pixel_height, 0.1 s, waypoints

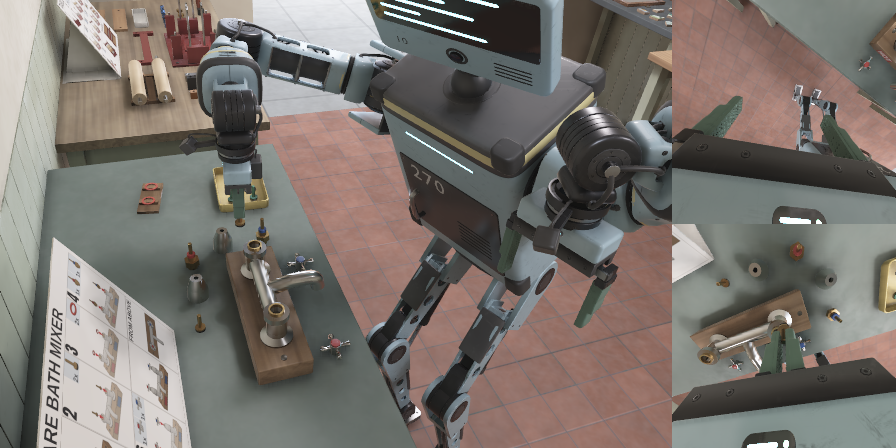R -149 666 881, 0 100 -1, -17 1 99, 7. L 296 508 532, 0 100 0, -62 0 79, 110. Base. Camera 850, 3 62 79, 100 -5 0

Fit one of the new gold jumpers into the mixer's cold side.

R251218171500501500497 L542287342 B500500500
